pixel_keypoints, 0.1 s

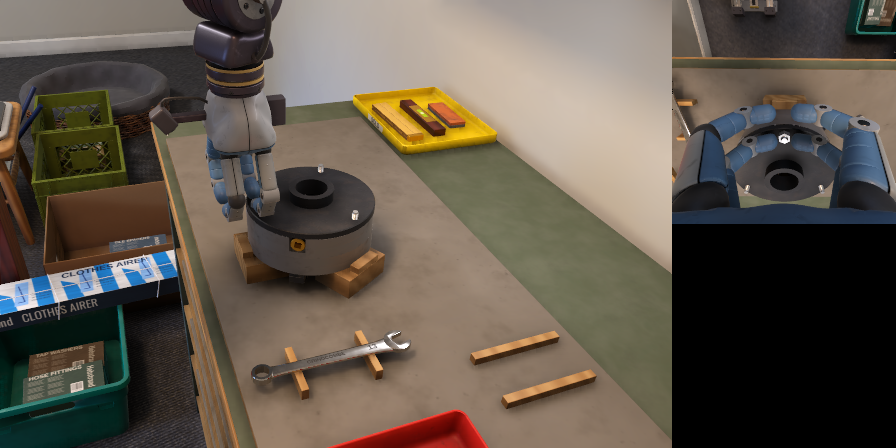R -112 -20 699, -5 83 56, -38 -53 76, 14, tips 18 -15 131, 18 15 131, -18 15 130, -18 -16 131. Base. Camera 483, 4 -83 -56

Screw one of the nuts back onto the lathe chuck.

R405338492419486500401471485t500501500i500499500m500499500r500500500
